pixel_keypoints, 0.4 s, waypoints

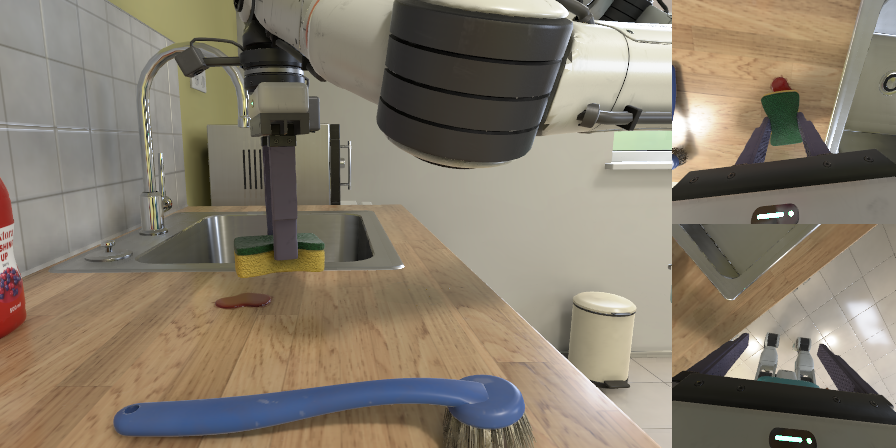R 257 -146 691, 1 98 18, 71 -13 70, 128. L -61 21 506, 2 98 18, -26 -17 95, 48. Camera 1085, -1 -98 -18

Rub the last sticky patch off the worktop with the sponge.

R669234500 L400365484404520482407539489
